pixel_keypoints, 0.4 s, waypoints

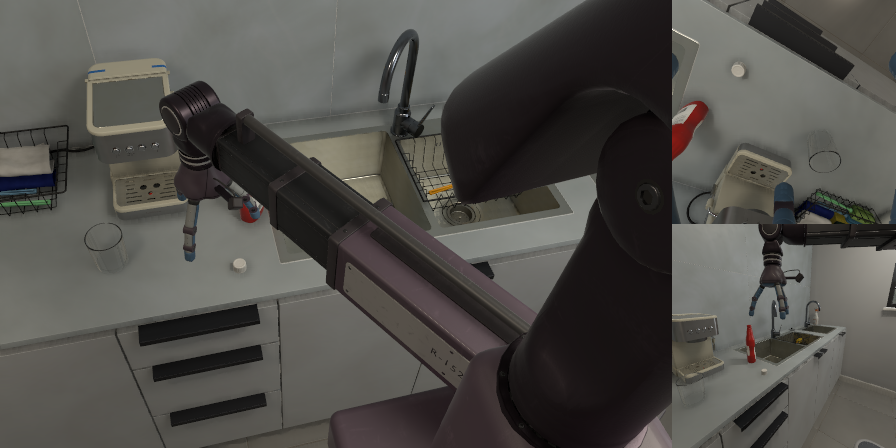R -227 -8 1079, -5 65 76, -97 16 -20, 142, tips 0 -82 147, 71 41 147, -71 41 147. Camera 1140, 5 -65 -76

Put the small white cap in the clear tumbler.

R371480573
